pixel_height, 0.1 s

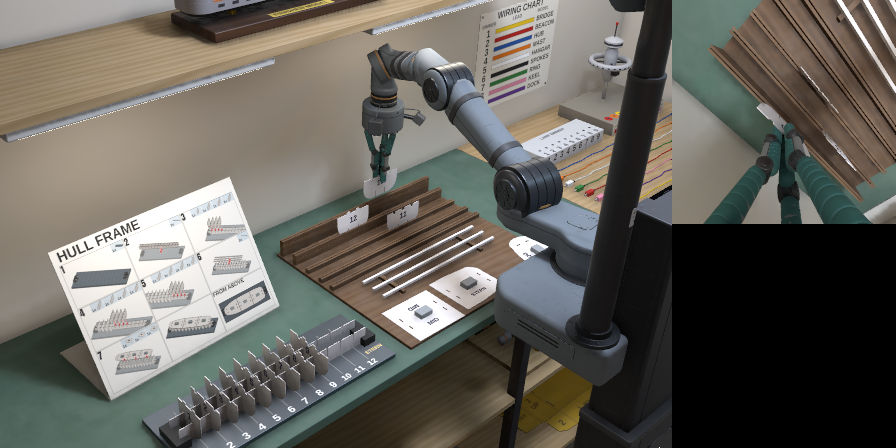R 117 1007 1857, -1 100 1, 65 1 -76, 6. Base. Camera 1125, 0 53 85, 100 -1 0

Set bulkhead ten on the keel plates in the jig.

R387179122500497500494 B500500500
